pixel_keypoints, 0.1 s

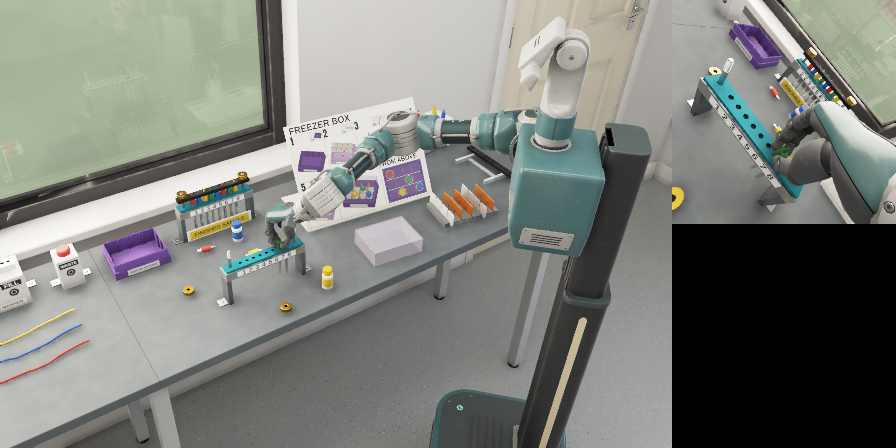R -140 47 1652, -10 76 65, -83 -42 37, 4, tips 15 37 124, 24 55 125, 5 57 125, -10 43 56, -21 40 52. Base. Camera 1163, 1 -80 -61

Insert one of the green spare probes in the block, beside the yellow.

R445471499446529500440524498t500499500i500501500m500501500r500500500l500501500 B500500500
